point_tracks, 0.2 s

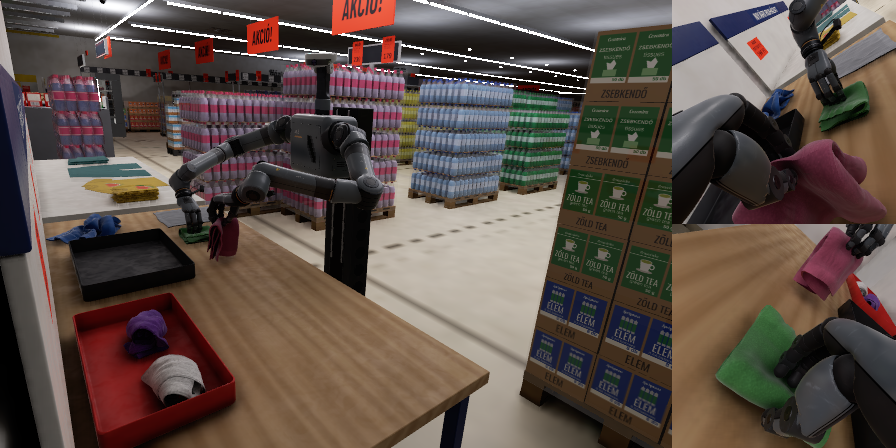R -578 20 1607, 3 98 19, 57 15 -81, 33, tips 17 22 124, 26 72 125, 6 71 125, -15 70 121. L -380 -10 1316, -35 82 46, 78 52 -35, 6, tips 16 -39 122, 25 -61 124, 6 -62 124, -13 -57 121. Base. Camera 537, 4 -96 -29
0: (191.4, 198.8, 1.584)
1: (192.4, 226.8, 1.629)
2: (196.1, 228.9, 1.586)
3: (0.017, 0.022, 0.124)
4: (0.026, 0.072, 0.125)
5: (0.006, 0.071, 0.125)
6: (-0.015, 0.070, 0.121)
10: (230.0, 189.3, 1.261)
11: (224.6, 222.0, 1.312)
12: (219.3, 217.9, 1.321)
13: (0.016, -0.039, 0.122)
14: (0.025, -0.061, 0.124)
15: (0.006, -0.062, 0.124)
16: (-0.013, -0.057, 0.121)
base: (0.000, 0.000, 0.000)

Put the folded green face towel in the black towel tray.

0: (191.9, 198.8, 1.579)
1: (192.8, 226.7, 1.624)
2: (195.9, 228.8, 1.588)
3: (0.017, 0.026, 0.124)
4: (0.026, 0.068, 0.125)
5: (0.006, 0.066, 0.125)
6: (-0.015, 0.065, 0.121)
10: (229.9, 189.4, 1.261)
11: (223.9, 221.5, 1.313)
12: (219.9, 218.4, 1.320)
13: (0.018, -0.047, 0.119)
14: (0.024, -0.052, 0.121)
15: (0.006, -0.057, 0.122)
16: (-0.013, -0.056, 0.121)
